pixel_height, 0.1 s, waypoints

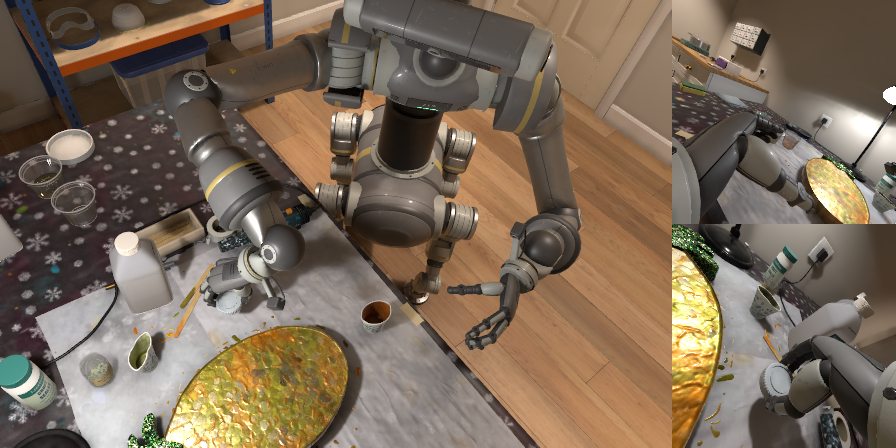R -139 851 461, -3 100 7, -100 -2 -3, 39, tips 11 14 104, 18 65 105, 3 64 105, -11 58 102, -23 60 92. L 263 758 403, -95 25 -17, -13 18 97, 81, tips 13 10 103, 18 -89 104, 3 -89 105, -11 -90 102, -24 -88 86. Camera 911, 5 79 61, 100 -7 0

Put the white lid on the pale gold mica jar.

R187317075509479502485t503532490i499480495m501489497r500500500l500500500 L461312153500500500500
